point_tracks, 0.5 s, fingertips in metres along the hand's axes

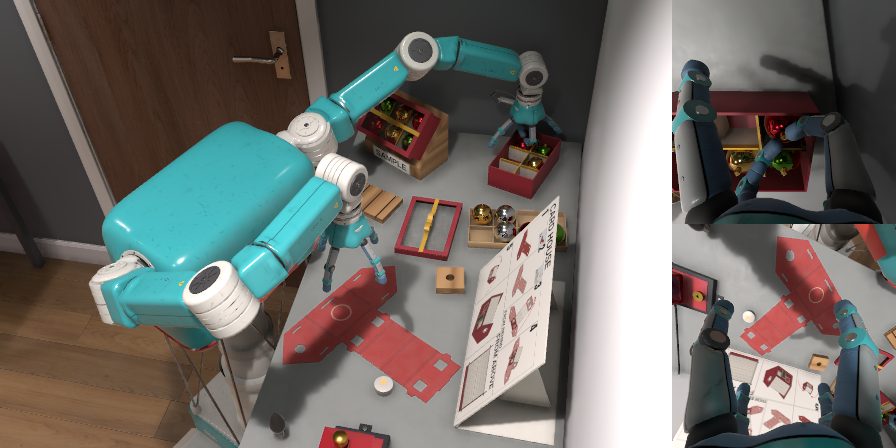R 29 72 1458, 9 71 70, 62 -59 51, 126, tips 0 -73 123, 72 0 123, 0 72 123, -72 0 123. L 486 -217 1992, 9 70 70, -20 -68 71, 10, tips 0 11 111, 90 0 113, 0 -12 112, -90 0 113. Base. Camera 1341, -9 -71 -70
0: (344.9, 215.8, 1.374)
1: (325.8, 285.7, 1.420)
2: (373.4, 238.0, 1.495)
3 thumb: (0.000, -0.073, 0.123)
4 index: (0.072, 0.000, 0.123)
5 middle: (0.000, 0.072, 0.123)
6 ring: (-0.072, 0.000, 0.123)
10: (527.4, 100.9, 1.908)
11: (521.5, 135.5, 2.003)
12: (525.7, 142.4, 1.982)
13 thumb: (0.000, 0.011, 0.111)
14 index: (0.090, 0.000, 0.113)
15 middle: (0.000, -0.012, 0.112)
16 ring: (-0.090, 0.000, 0.113)
base: (0.000, 0.000, 0.000)

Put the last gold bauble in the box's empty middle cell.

10: (527.5, 97.1, 1.898)
11: (521.6, 132.0, 1.993)
12: (525.9, 139.0, 1.972)
14 index: (0.096, 0.000, 0.109)
15 middle: (0.000, -0.012, 0.111)
16 ring: (-0.096, 0.000, 0.109)
